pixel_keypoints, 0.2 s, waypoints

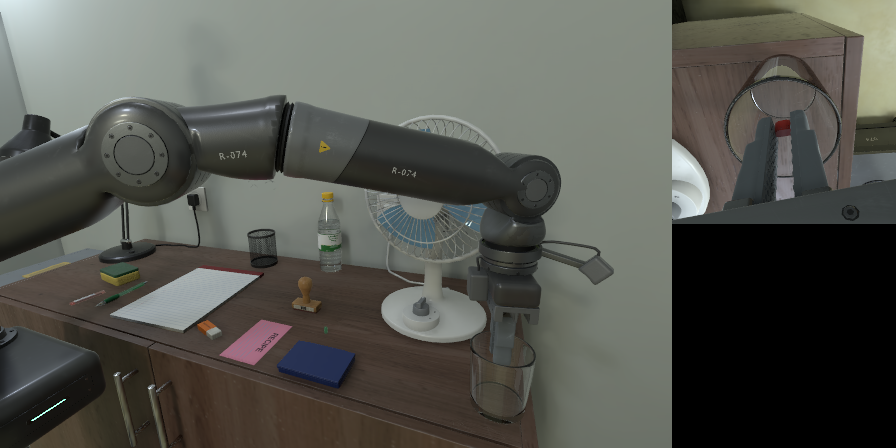R 220 169 464, 5 96 26, -23 26 -94, 13. Camera 383, -4 -96 -27

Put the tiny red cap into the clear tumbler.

R667596519658705513663725523
